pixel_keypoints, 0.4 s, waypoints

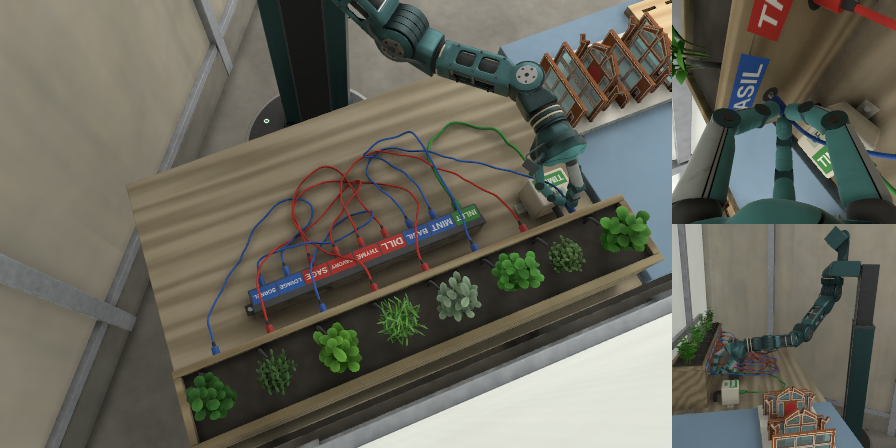R 459 -52 995, 36 84 41, -16 -38 91, 7, tips 0 -15 153, 9 5 152, -9 5 152. Base. Camera 1057, -4 -36 -93

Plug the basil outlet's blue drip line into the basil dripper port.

R719383498732466501726462495i488494493m512494493 B500500500
